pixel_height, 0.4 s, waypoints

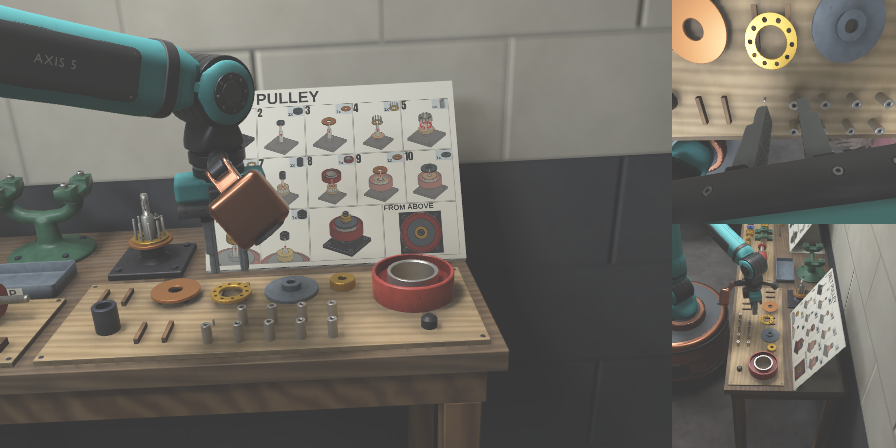R -157 333 745, -1 100 0, 98 1 22, 27. Camera 418, -2 36 93, 100 5 0

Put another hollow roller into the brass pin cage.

R241302032499497499500
